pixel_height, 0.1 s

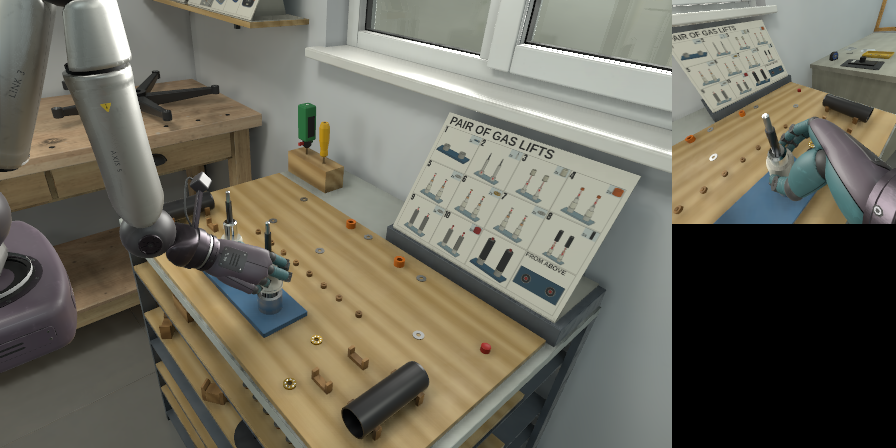R -99 509 671, 23 72 65, 94 0 -34, 37, tips 15 19 124, 24 71 125, 6 72 125, -10 42 56, -22 42 51. Base. Camera 629, 2 52 85, 100 -5 0

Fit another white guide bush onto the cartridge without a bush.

R268275101500500500485t501518496i499491498m500491497r500500501l501499501 B500500500
